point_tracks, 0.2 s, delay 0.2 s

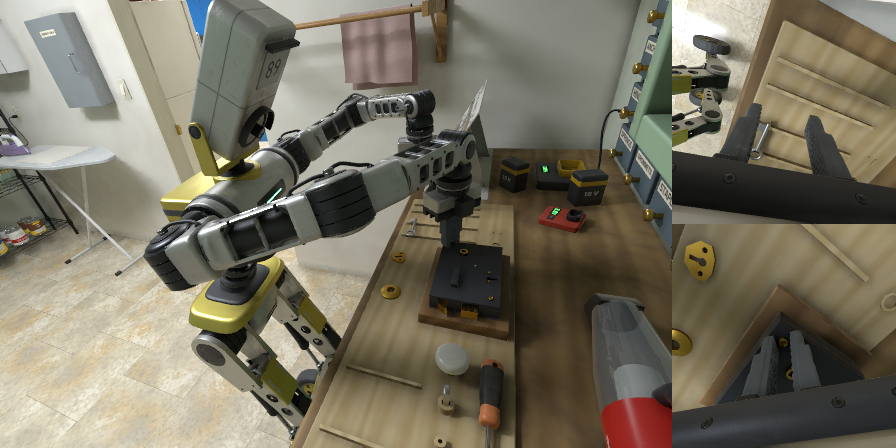R 250 32 755, 14 84 52, 89 -33 30, 14. L 233 -119 955, 14 84 52, 97 0 -26, 45. Base. Camera 539, -14 -84 -52
0: (451.6, 188.5, 0.693)
1: (443.1, 240.4, 0.750)
2: (455.5, 235.0, 0.760)
10: (418.8, 137.9, 0.893)
11: (431.4, 179.7, 0.947)
12: (407.3, 180.4, 0.964)
base: (0.000, 0.000, 0.000)

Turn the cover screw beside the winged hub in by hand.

0: (451.4, 188.6, 0.693)
1: (449.9, 242.2, 0.741)
2: (448.6, 233.3, 0.769)
10: (418.8, 138.0, 0.893)
11: (431.4, 179.7, 0.947)
12: (407.3, 180.4, 0.964)
